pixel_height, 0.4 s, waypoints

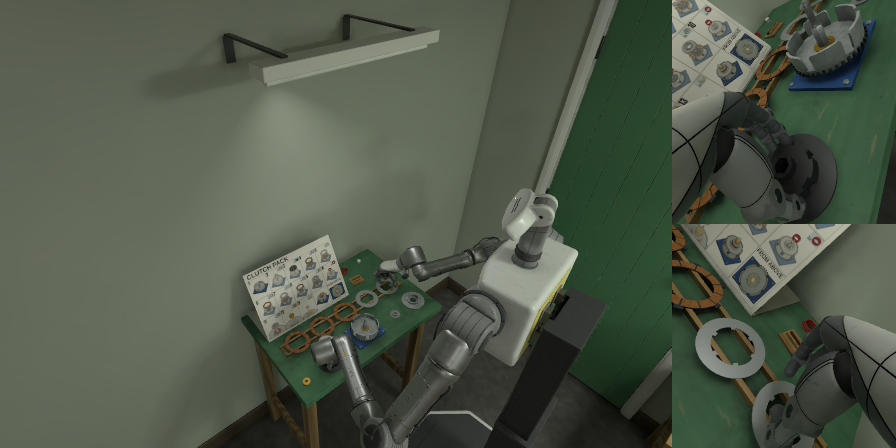R 210 1313 1273, -1 100 1, -88 -2 47, 21, tips 15 25 123, 17 76 124, 7 47 80, -11 43 71. L -31 1357 920, 0 100 2, -4 2 -100, 56, tips 13 -14 134, 26 -86 135, 6 -87 135, -11 -43 65. Camera 1377, -1 61 80, 100 1 0

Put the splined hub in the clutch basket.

R386281050501499500500t500500500i499500500m500500500r500500500 L330357021500500500485t502467493i498517497m500516496r500499496
